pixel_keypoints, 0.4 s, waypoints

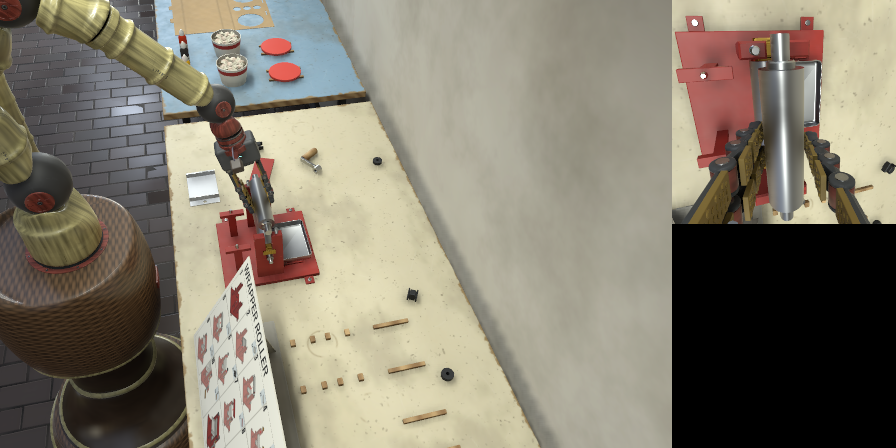R -188 -63 1365, 24 69 68, 94 -33 1, 39. Base. Camera 1176, 4 -67 -74

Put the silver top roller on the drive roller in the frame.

R405408503414468503432459503 B500500500
